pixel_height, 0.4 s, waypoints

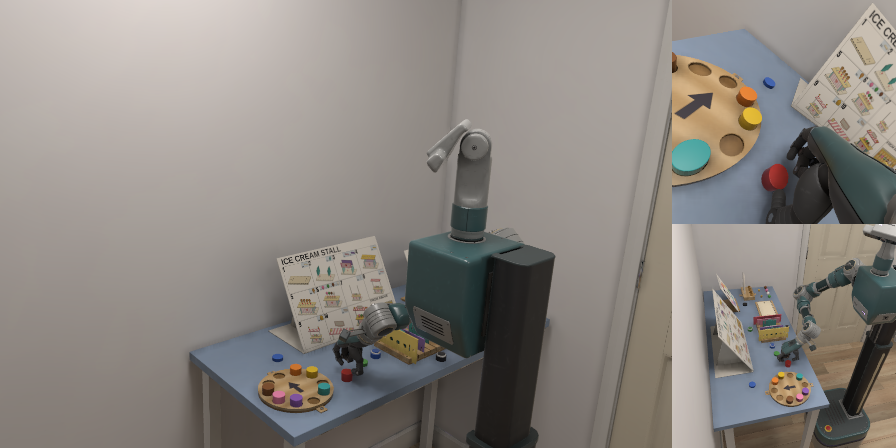R 67 882 1554, 0 100 1, -60 -1 80, 26, tips 16 18 107, 16 75 108, 7 44 75, -10 40 66, -22 39 60. Base. Camera 910, 1 28 96, 100 -4 0

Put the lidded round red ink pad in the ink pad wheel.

R346375012500500500499t500500500m500500500r500499500l500500500
